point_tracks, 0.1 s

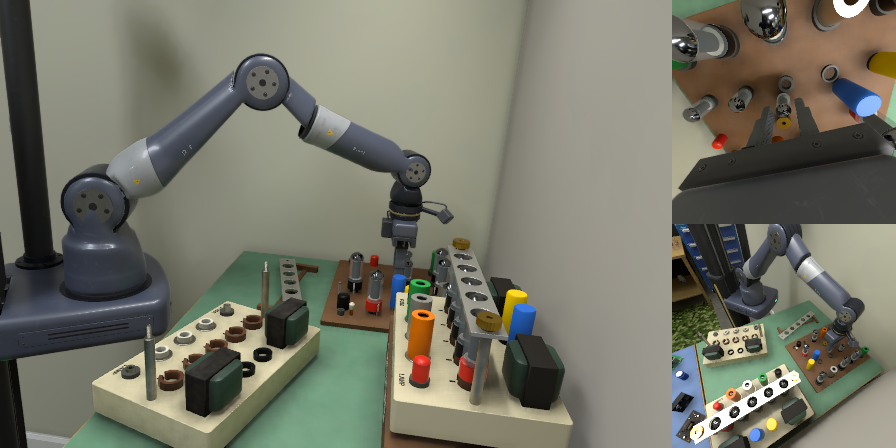R 134 101 1078, -7 96 28, -6 28 -96, 33. Base. Camera 1255, 7 -96 -29
0: (403.4, 216.6, 1.044)
1: (396.6, 265.6, 1.104)
2: (398.0, 274.7, 1.053)
base: (0.000, 0.000, 0.000)

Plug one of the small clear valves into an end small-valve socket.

0: (402.6, 222.5, 1.048)
1: (395.9, 271.0, 1.108)
2: (397.3, 280.3, 1.057)
